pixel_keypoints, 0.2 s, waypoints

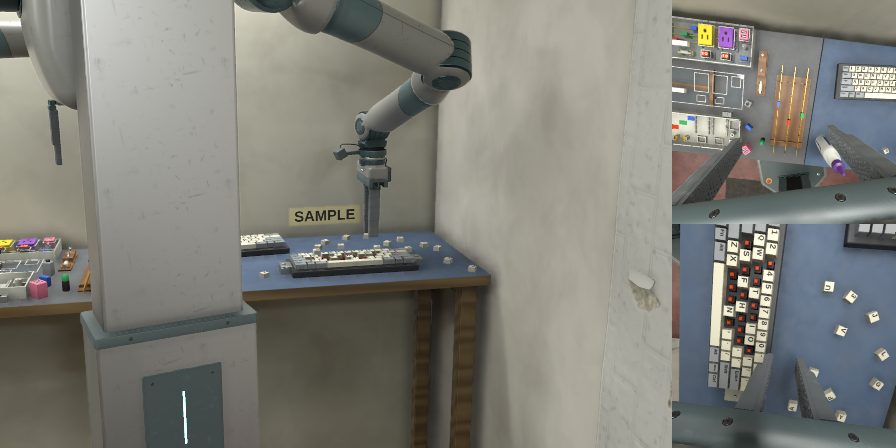R 87 15 1902, -1 97 23, -20 -23 95, 33. L -547 -150 1716, 0 97 23, 89 -10 44, 128. Base. Camera 1334, 0 -97 -24

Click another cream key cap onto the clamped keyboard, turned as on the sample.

R559436518560509518555502518 L252318500 B500500500
